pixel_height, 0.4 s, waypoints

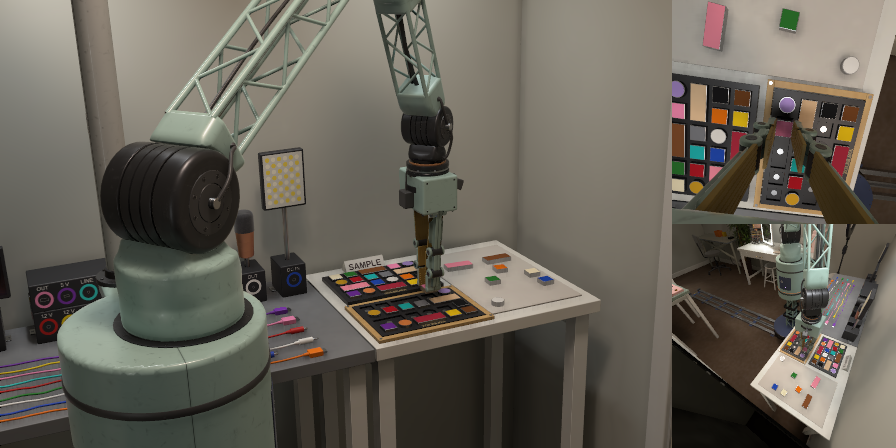R 170 741 1815, 0 100 0, 36 0 -93, 27. Base. Camera 795, -1 32 95, 100 4 0

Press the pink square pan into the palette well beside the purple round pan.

R428282042500500500491 B500500500
